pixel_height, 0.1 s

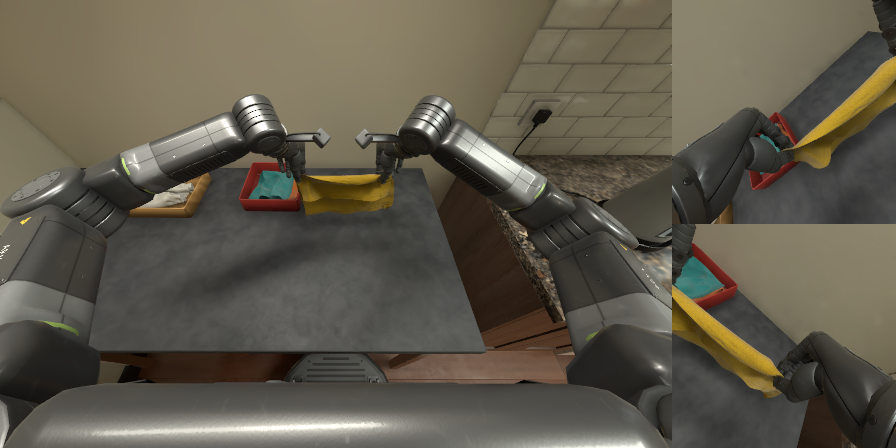R 122 397 460, 0 100 0, -14 0 99, 0, tips 15 34 124, 21 49 125, 4 48 126, -12 47 122, -27 49 110. L -99 396 459, 0 100 0, -14 0 -99, 0, tips 16 -38 125, 22 -51 126, 9 -51 127, -12 -47 122, -27 -49 109. Base. Head 0 53. Camera 593, 0 80 60, 100 0 0

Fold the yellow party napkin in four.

R379180176500500500500t504536483i498480490m501489494r499500499l500500500 L298180177500500500500t504463480i497522489m497512493r500500500l500500500 B500500500
